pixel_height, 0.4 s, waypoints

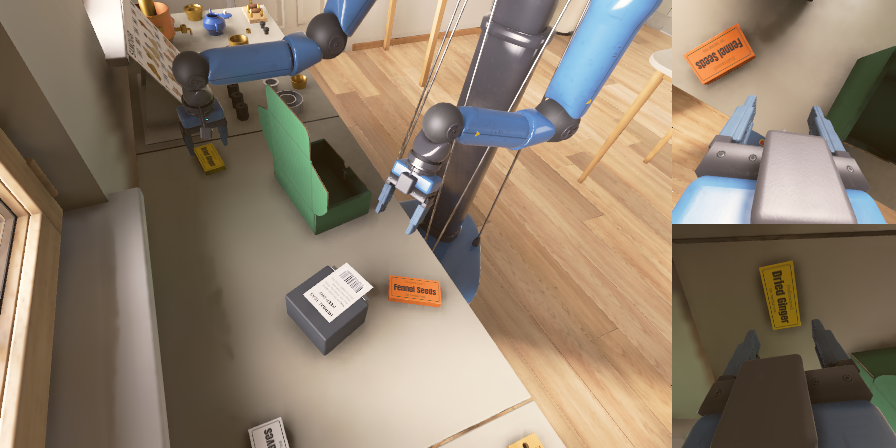R -301 620 779, -10 98 18, 86 0 52, 76. L 164 617 546, -26 93 -27, -71 0 70, 75. Base. Camera 710, 4 76 64, 100 -5 0

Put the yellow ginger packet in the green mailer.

R205150040500501500492 L395216093 B500500500
